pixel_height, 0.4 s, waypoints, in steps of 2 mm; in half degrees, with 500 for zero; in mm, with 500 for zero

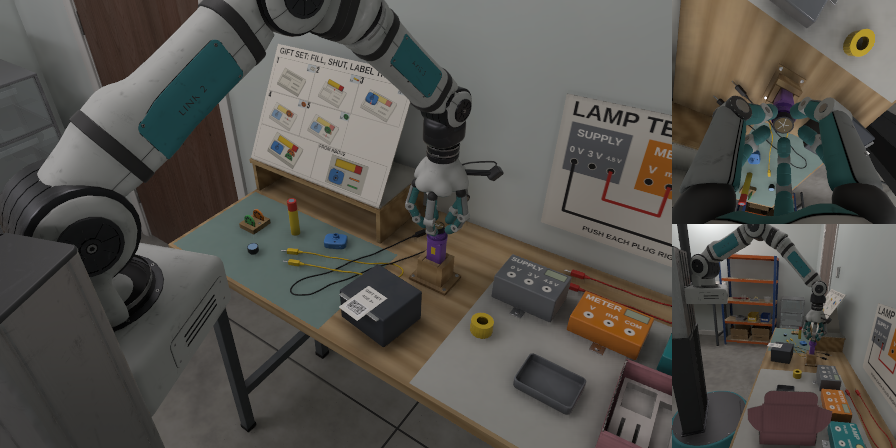R 166 648 869, 0 100 -1, -90 0 -44, 37, tips 0 -26 146, 25 -8 146, 16 22 146, -16 22 146, -25 -8 146. Camera 1601, -4 59 80, 100 6 0

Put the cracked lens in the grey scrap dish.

R437223474500500499498t500503501i499501501m500499500r501499500l502501501
